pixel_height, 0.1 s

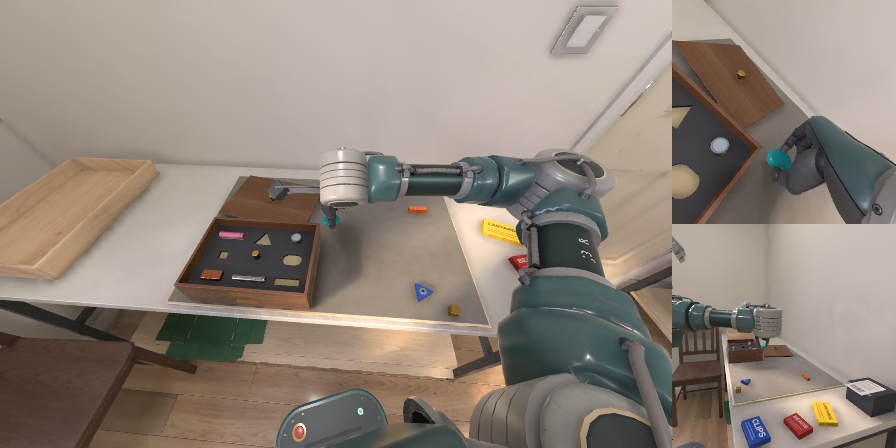R -13 399 364, 1 100 0, -10 0 100, 12, tips 15 28 124, 15 65 125, 6 45 63, -10 43 56, -22 42 51. Base. Head -14 49. Camera 515, 0 76 66, 100 0 0

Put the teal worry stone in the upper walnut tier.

R312229115500510500488t501516496i502485495m500500501r500499500l501500500 B500500500 E501500
